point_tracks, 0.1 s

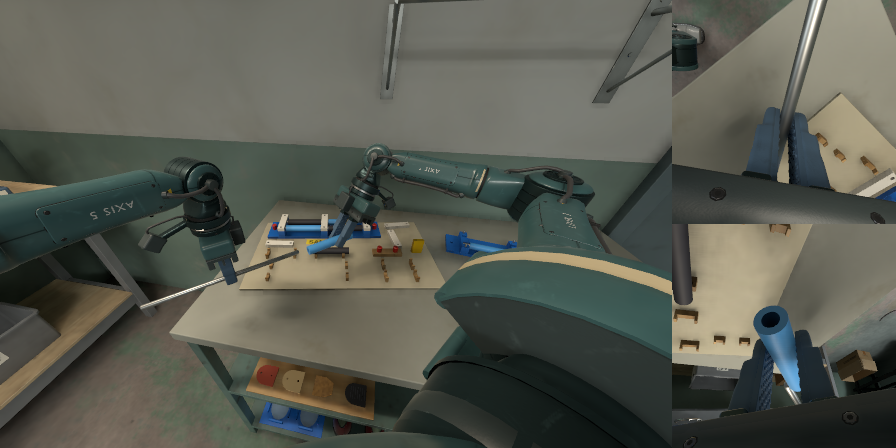R 4 37 551, -44 86 26, 51 48 -72, 20. L -217 105 459, -1 83 56, -51 -49 71, 9. Base. Head -40 34. Camera 1286, 0 -83 -56
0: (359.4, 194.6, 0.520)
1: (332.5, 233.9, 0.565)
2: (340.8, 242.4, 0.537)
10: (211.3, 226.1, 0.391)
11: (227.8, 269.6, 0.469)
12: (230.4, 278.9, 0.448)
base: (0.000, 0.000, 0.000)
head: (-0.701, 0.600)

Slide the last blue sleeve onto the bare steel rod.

0: (355.3, 195.2, 0.528)
1: (330.6, 235.8, 0.567)
2: (334.7, 240.1, 0.552)
10: (211.1, 225.9, 0.391)
11: (228.1, 270.9, 0.465)
12: (229.8, 277.2, 0.451)
head: (-0.700, 0.600)
